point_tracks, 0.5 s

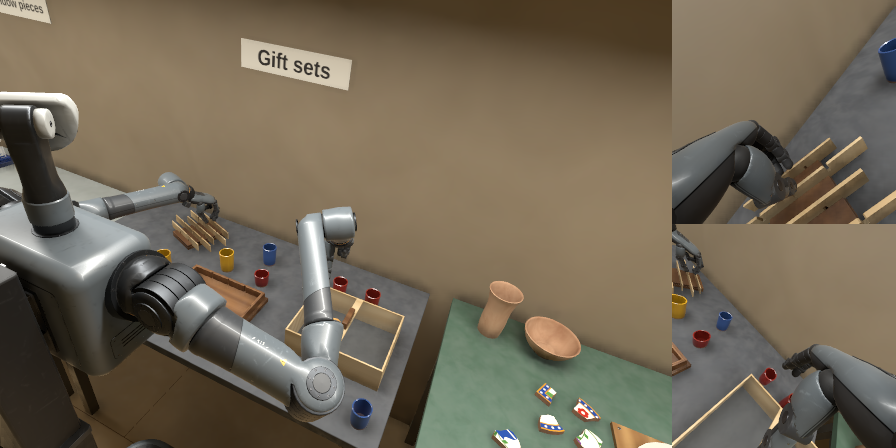R -11 107 1047, -12 84 52, 20 -50 85, 96, tips 17 -13 122, 29 106 123, 6 107 125, -13 41 67. L -502 -21 1507, -4 79 61, -72 40 -57, 12, tips 17 -33 124, 25 -61 125, 6 -61 124, -13 -40 67. Base. Camera 1737, 12 -84 -53
0: (336.5, 225.2, 0.984)
1: (326.5, 274.6, 0.998)
2: (335.2, 250.1, 1.096)
3: (0.017, -0.013, 0.122)
4: (0.029, 0.106, 0.123)
5: (0.006, 0.107, 0.125)
6: (-0.013, 0.041, 0.067)
10: (203.4, 192.2, 1.434)
11: (205.0, 219.2, 1.498)
12: (212.2, 216.1, 1.516)
13: (0.017, -0.033, 0.124)
14: (0.025, -0.061, 0.125)
15: (0.006, -0.061, 0.124)
16: (-0.013, -0.040, 0.067)
base: (0.000, 0.000, 0.000)

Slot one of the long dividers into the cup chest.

0: (336.6, 225.1, 0.984)
1: (326.6, 274.5, 0.998)
2: (335.3, 250.0, 1.096)
4: (0.029, 0.106, 0.124)
10: (203.8, 198.1, 1.441)
11: (205.4, 224.6, 1.506)
12: (212.5, 221.4, 1.524)
13: (0.017, -0.032, 0.123)
14: (0.024, -0.061, 0.124)
